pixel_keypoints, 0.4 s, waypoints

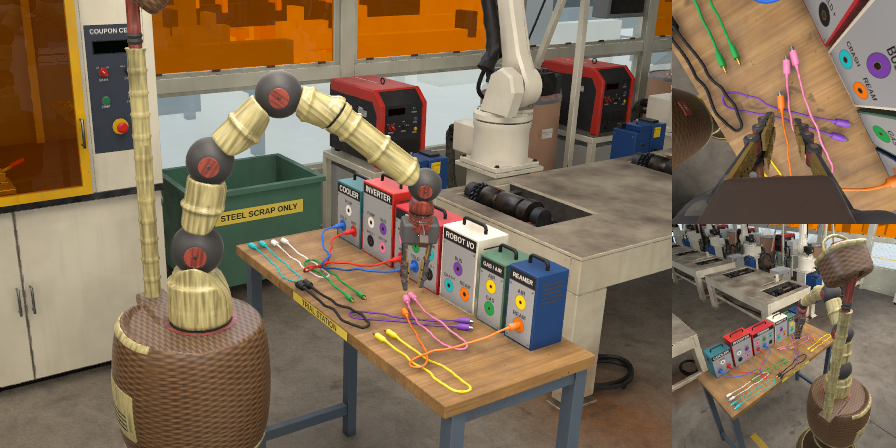R 200 145 2089, -5 87 50, 100 1 9, 29. Base. Camera 958, 1 -94 -34

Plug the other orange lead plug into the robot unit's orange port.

R578522502563580502582579503 B500500500
